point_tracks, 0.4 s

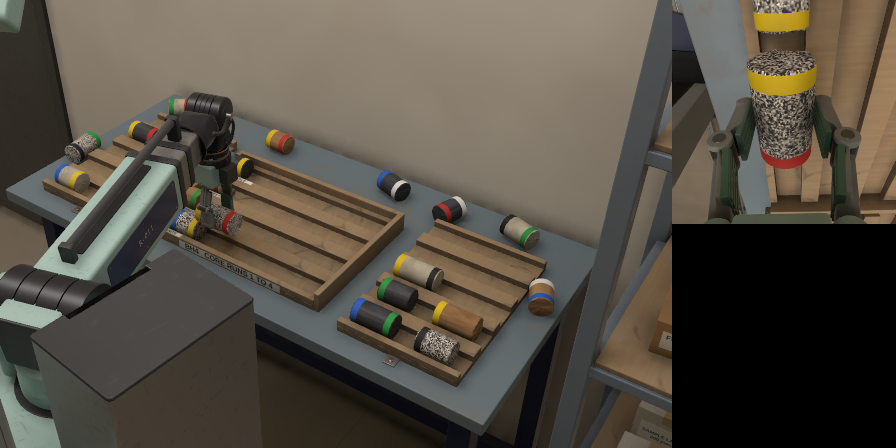R -235 -21 1713, -1 80 60, 56 -49 67, 47. Base. Camera 1082, 1 -80 -60
0: (212.4, 161.6, 1.641)
1: (205.9, 220.6, 1.691)
2: (227.7, 204.6, 1.735)
base: (0.000, 0.000, 0.000)

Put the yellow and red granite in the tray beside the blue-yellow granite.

0: (212.7, 171.4, 1.656)
1: (208.2, 228.2, 1.709)
2: (226.0, 214.9, 1.746)
